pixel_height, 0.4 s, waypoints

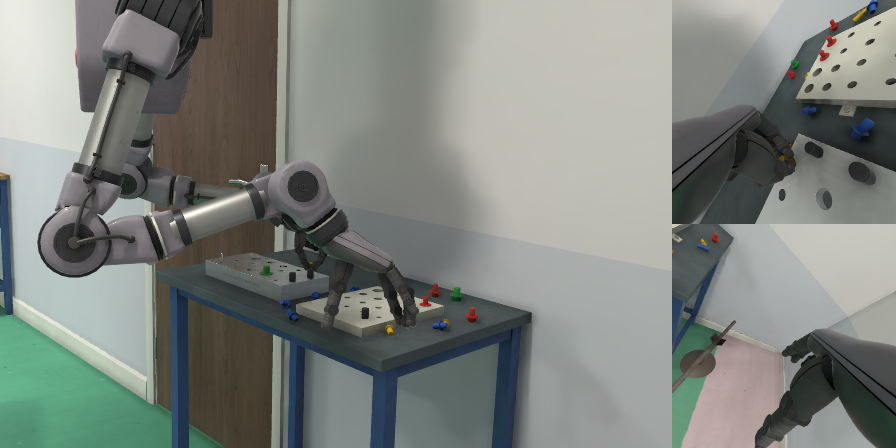R 54 342 1076, 5 98 -18, 96 1 28, 96, tips 15 -12 123, 26 105 124, 5 106 125, -16 106 122, -40 102 103. L -50 442 1822, 2 98 18, -98 6 -21, 2, tips 15 -39 124, 21 -55 125, 5 -57 125, -12 -43 56, -28 -41 51. Base. Camera 500, 1 18 98, 100 -3 0

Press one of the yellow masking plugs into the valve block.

R365318158 L310266052500500500498t503483494i499509496m500509496r500500500l500500500
